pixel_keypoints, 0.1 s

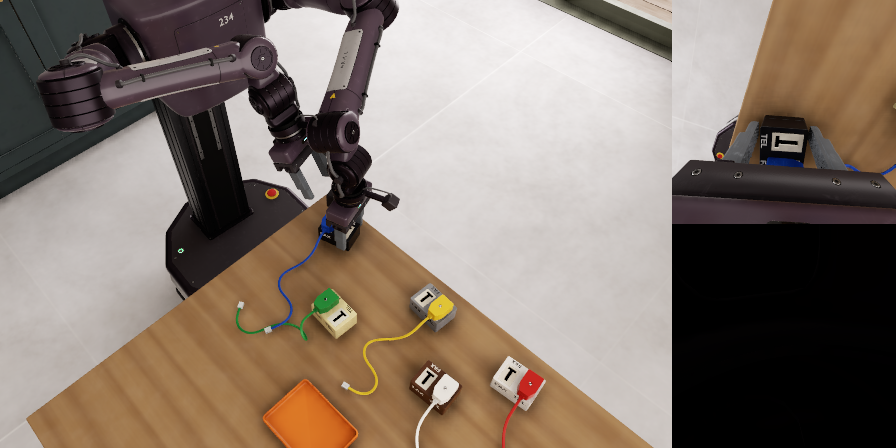R -39 -84 1146, 36 70 61, -49 70 -52, 58. L 29 17 1223, 2 60 80, -49 70 -52, 62. Camera 1816, -2 -60 -80

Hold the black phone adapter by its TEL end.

R455364500489417500470456500 L512457500503531500521491500
